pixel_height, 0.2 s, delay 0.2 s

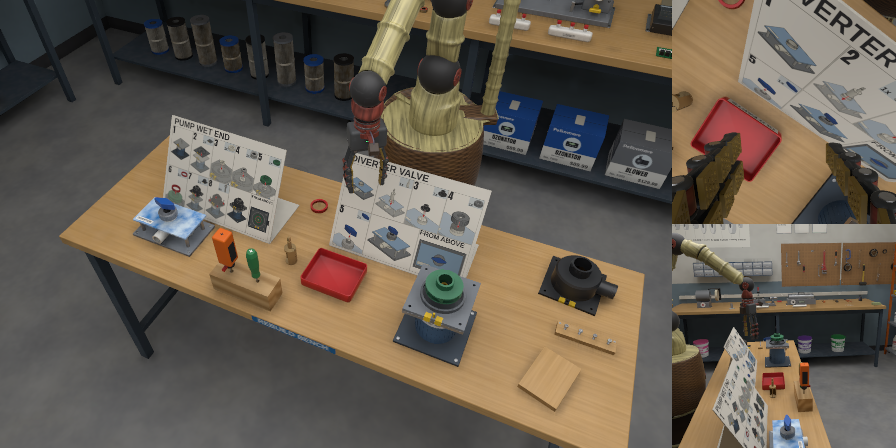R 62 961 1071, 0 100 -1, 98 0 20, 74. Base. Camera 1259, -1 72 69, 100 2 0

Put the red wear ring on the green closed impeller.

R342156310502525501500 B500500500
